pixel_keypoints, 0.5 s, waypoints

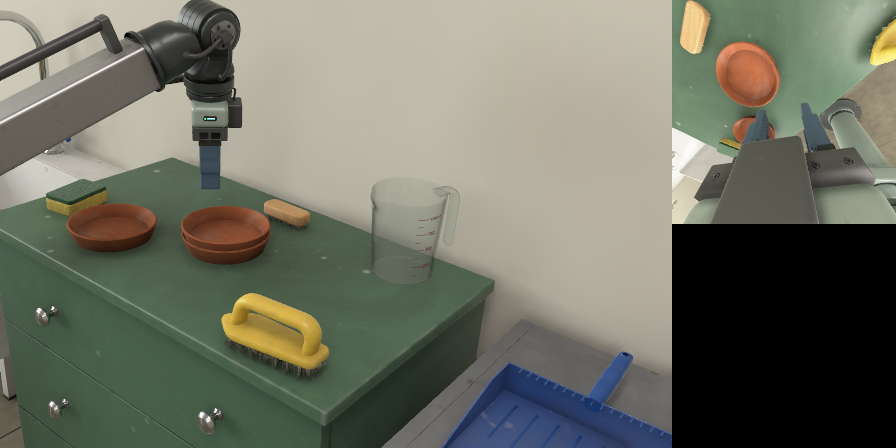R -189 -78 1111, -8 85 52, 16 53 -83, 47. Camera 591, 6 -90 -43

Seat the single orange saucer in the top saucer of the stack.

R273418548277483553278510584
